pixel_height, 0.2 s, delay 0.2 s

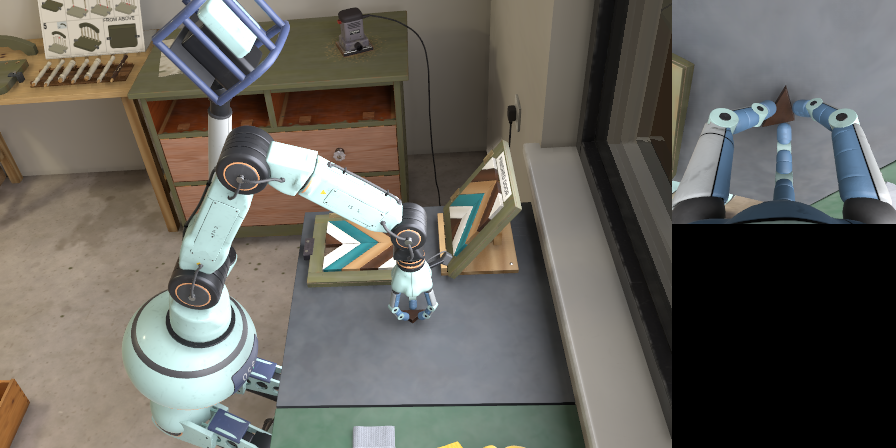R 37 1202 1080, -1 100 0, -4 0 -100, 23, tips 0 -19 147, 17 10 147, -17 10 147. Base. Camera 1226, -7 65 76, 99 11 0

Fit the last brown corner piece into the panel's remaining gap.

R412310024500500500477t500505500i495497499m504497499 B500500500
